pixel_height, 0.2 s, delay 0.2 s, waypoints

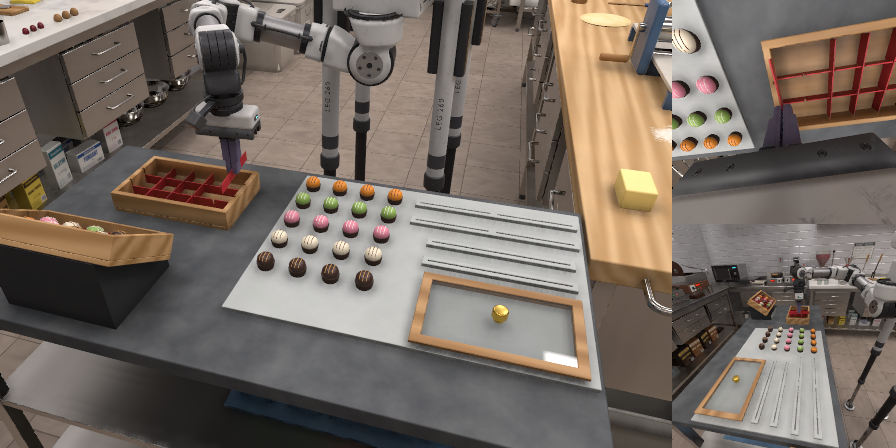R -198 509 890, 0 100 2, -98 0 20, 1. Base. Camera 603, 0 59 81, 100 0 0

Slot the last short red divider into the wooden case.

R216170080500509501499 B500500500
